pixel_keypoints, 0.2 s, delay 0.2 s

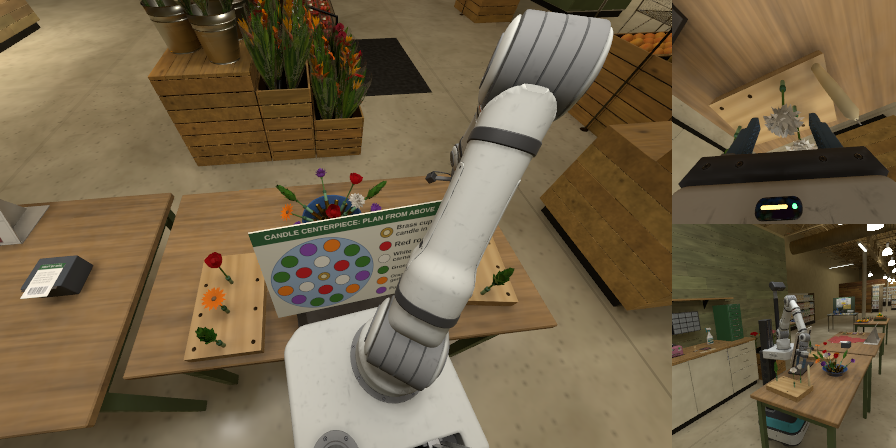R 385 -26 806, 24 64 73, 35 -75 55, 70. Base. Head -14 54. Camera 830, 0 -59 -81

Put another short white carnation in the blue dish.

R624452519619507521620479513 B500500500
